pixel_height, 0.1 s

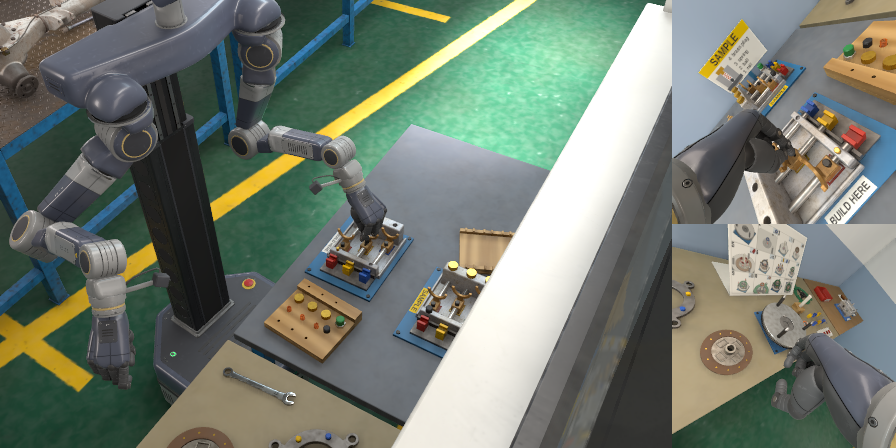R -416 1136 724, 1 100 0, 8 0 -100, 10, tips 18 29 106, 18 65 108, 6 43 74, -10 40 66, -21 39 59. L 55 1290 1227, 1 100 -1, -66 1 75, 0, tips 13 -51 120, 22 -44 123, 6 -44 65, -10 -42 58, -22 -41 53. Base. Camera 1358, -1 71 70, 100 2 0

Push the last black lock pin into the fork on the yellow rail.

R129373222500500500501t500500500i500500500m500500500r500500500l501500500 L365236070500500501500t504496499i497507497m500499499r500500499l500499498 B500500500
